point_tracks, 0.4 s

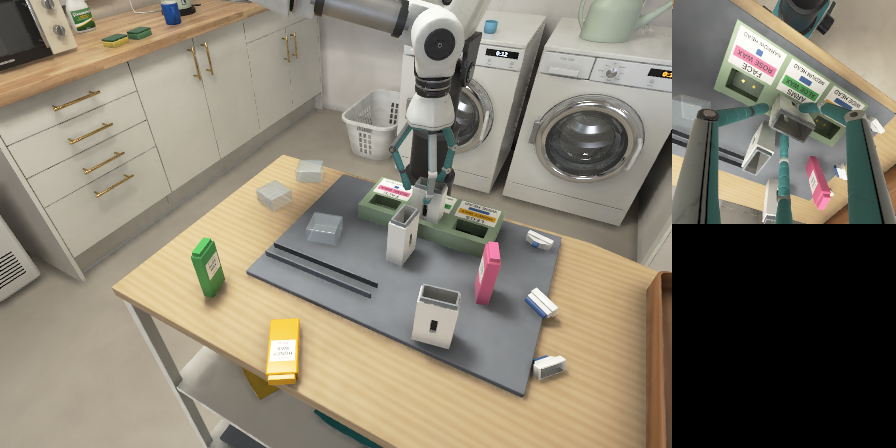R 179 -71 841, 6 78 62, 86 27 -42, 53, tips 0 -33 199, 28 16 199, -29 17 200. Base. Camera 601, -3 -77 -64
0: (427.3, 134.4, 0.766)
1: (405.8, 183.9, 0.857)
2: (439.9, 192.4, 0.826)
3: (0.000, -0.033, 0.199)
4: (0.028, 0.016, 0.199)
5: (-0.029, 0.017, 0.200)
base: (0.000, 0.000, 0.000)

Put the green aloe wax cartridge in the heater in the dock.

0: (414.8, 118.9, 0.737)
1: (396.7, 171.8, 0.826)
2: (425.9, 180.3, 0.796)
3: (0.000, -0.028, 0.199)
4: (0.024, 0.014, 0.199)
5: (-0.024, 0.014, 0.200)
